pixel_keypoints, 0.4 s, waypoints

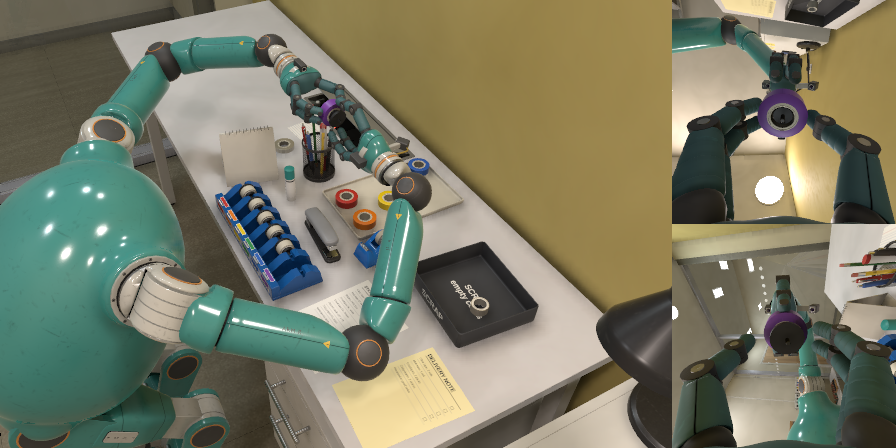R 8 -209 1256, -55 -65 53, -8 67 74, 64, tips 0 -41 146, 12 39 146, -12 39 146. L -13 -233 1277, 56 65 -51, 82 -36 43, 44, tips 0 31 145, 12 -31 147, -12 -31 147. Base. Camera 985, 0 -74 -68

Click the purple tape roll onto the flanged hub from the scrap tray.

R544386477510304476506359481t500500500i500500500m500500500 L462281500502324498482333503t500455476i500539483m500539484 B500500500
